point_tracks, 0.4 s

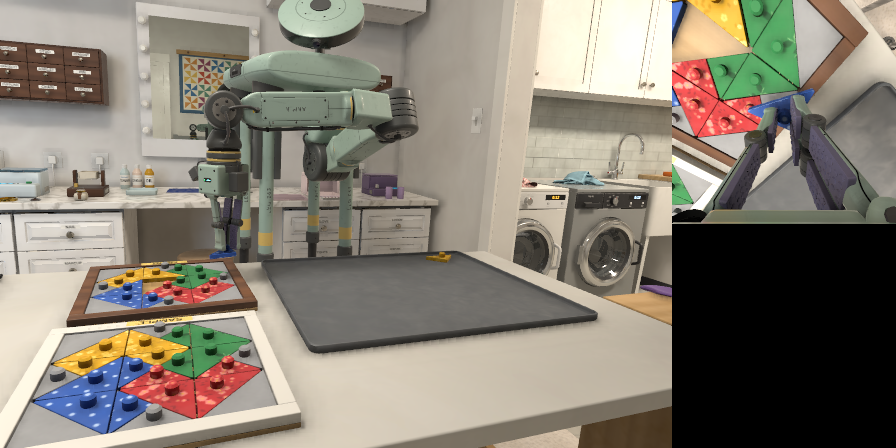R -216 32 865, -3 98 20, 51 -15 85, 13. Base. Camera 293, 4 -98 -19
0: (223.3, 177.8, 0.841)
1: (218.2, 240.9, 0.851)
2: (230.2, 237.9, 0.878)
base: (0.000, 0.000, 0.000)

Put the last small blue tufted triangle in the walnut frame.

0: (176.7, 182.3, 0.801)
1: (175.5, 248.1, 0.814)
2: (181.4, 245.7, 0.833)
